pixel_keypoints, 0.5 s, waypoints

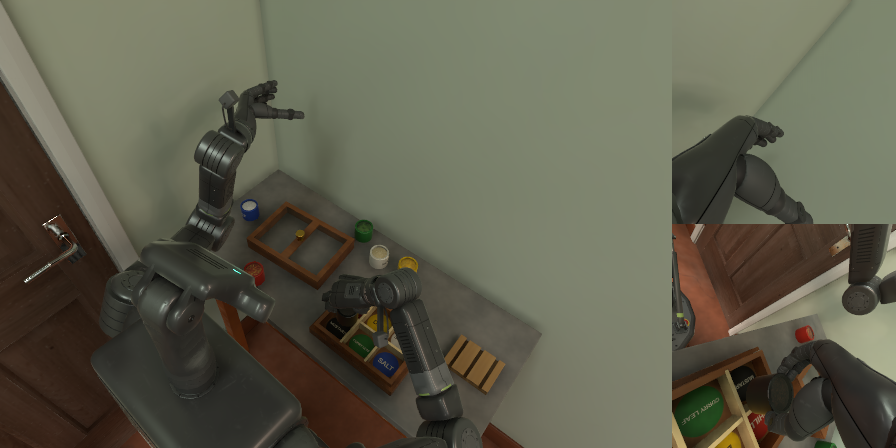R 27 199 1092, 5 39 92, -98 -16 12, 46, tips 15 15 124, 24 76 125, 6 77 125, -10 42 56, -22 42 51. L -109 -266 990, 82 -29 49, 54 67 -51, 96, tips 15 12 123, 21 -106 124, 4 -106 125, -13 -107 122, -28 -104 102. Camera 1072, 1 -64 -76

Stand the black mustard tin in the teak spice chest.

R500610507512630508491626504t501518497i499491498m500491498r500500500l500500500 L397329500462336500436294500
